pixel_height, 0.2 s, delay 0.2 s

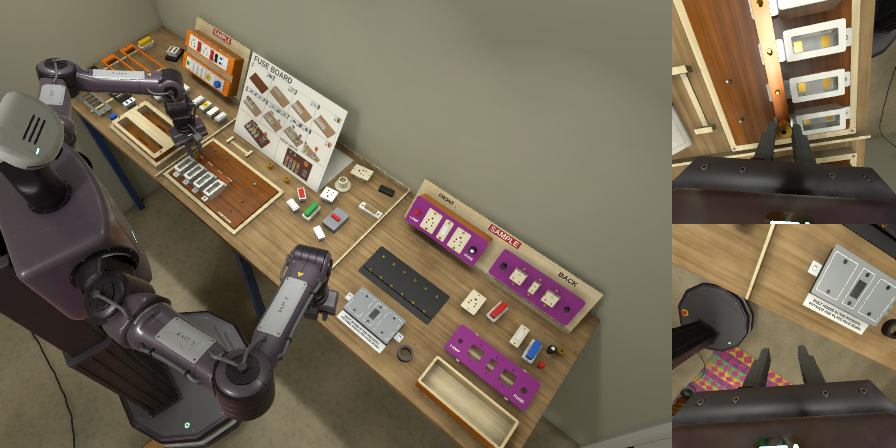R -48 1137 443, 0 100 0, 98 0 -19, 37. L -475 1210 1054, 0 100 0, -84 0 -55, 21. Base. Camera 1270, 0 85 53, 100 0 0

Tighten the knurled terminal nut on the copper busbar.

R315313133 L195151060500511500515 B500500500
